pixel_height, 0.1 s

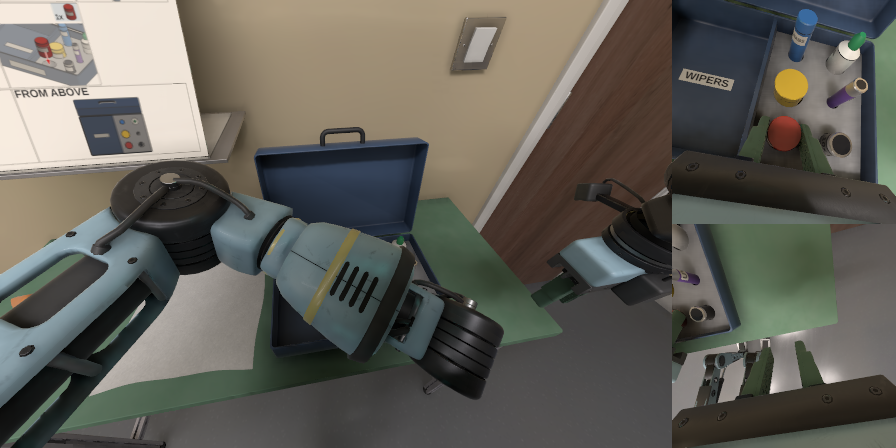R 328 311 167, -2 100 8, 98 1 18, 29. L 98 408 203, -9 80 59, 99 0 15, 38. Base. Head 0 44. Camera 459, 0 69 72, 100 0 0

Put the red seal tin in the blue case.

R553295147 L386304045500500500494 B500500500
